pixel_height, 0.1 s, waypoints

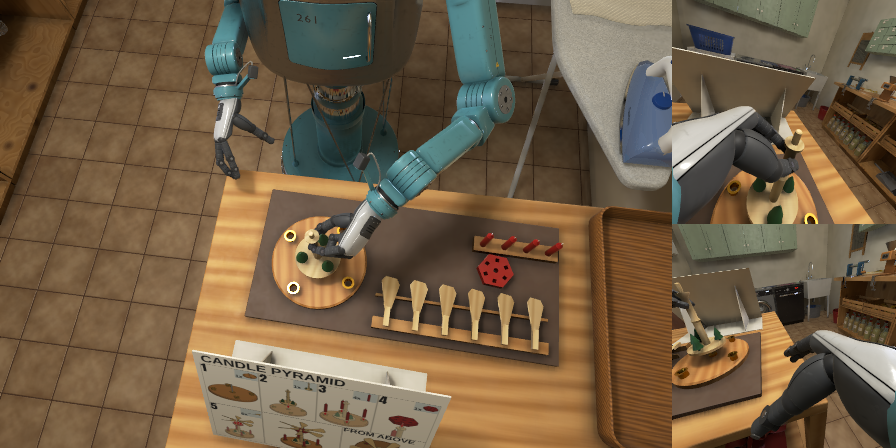R -221 948 500, 56 66 -50, -64 -4 -77, 96, tips 15 -12 123, 21 106 124, 4 106 125. L -64 846 264, -82 57 8, 9 0 100, 3, tips 15 -34 124, 16 -59 125, 7 -45 63. Base. Camera 1034, -3 94 33, 100 3 0

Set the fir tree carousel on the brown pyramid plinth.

R252156084 L316243159500500500497t502483494i503518493m500501501 B500500500
